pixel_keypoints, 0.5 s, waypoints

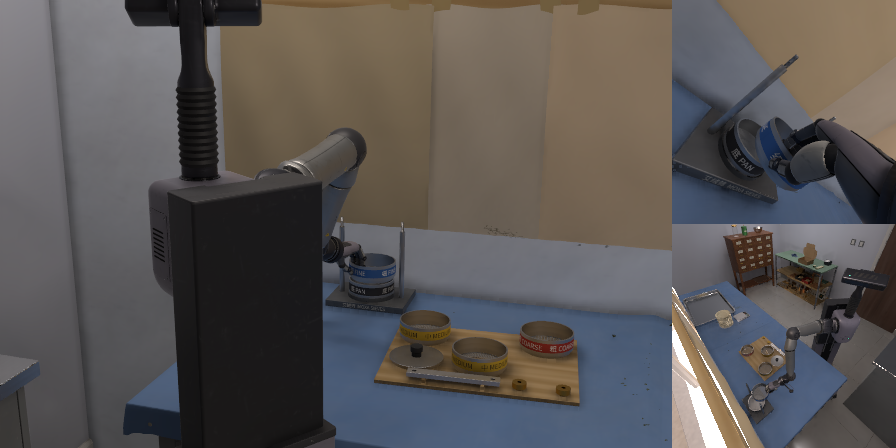R 41 117 2113, 27 76 59, 57 -62 54, 0, tips 13 34 103, 17 49 104, 3 43 104, -11 43 102. Base. Camera 800, 0 -96 -27

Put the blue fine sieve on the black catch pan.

R503514528513569527517561527t499515493i500492497m500497498r501496498 B500500500
